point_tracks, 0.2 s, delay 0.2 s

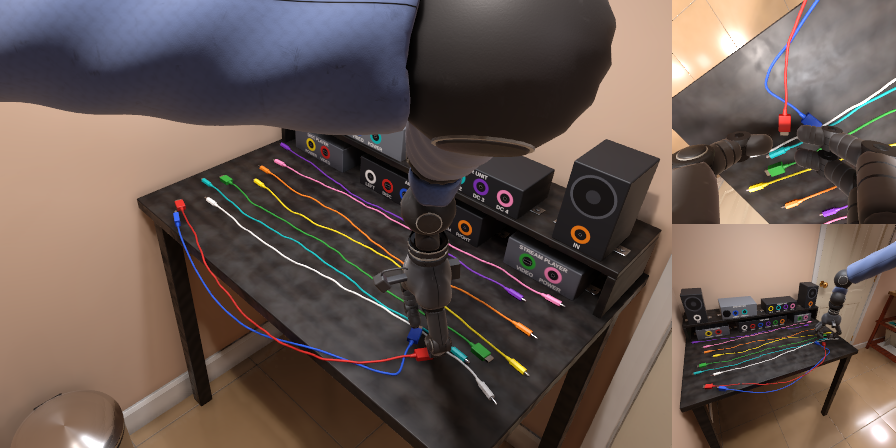R 154 185 950, 10 79 61, -16 -59 79, 26, tips 0 -25 159, 15 24 160, -15 24 160. Base. Camera 775, 1 -80 -60
0: (426.8, 280.9, 0.877)
1: (430.5, 342.9, 0.932)
2: (422.7, 322.4, 0.969)
3: (0.000, -0.025, 0.159)
4: (0.015, 0.024, 0.160)
5: (-0.015, 0.024, 0.160)
base: (0.000, 0.000, 0.000)

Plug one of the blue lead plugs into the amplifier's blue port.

0: (428.4, 280.7, 0.878)
1: (432.4, 342.3, 0.934)
2: (423.6, 322.1, 0.970)
4: (0.015, 0.025, 0.160)
5: (-0.015, 0.024, 0.161)
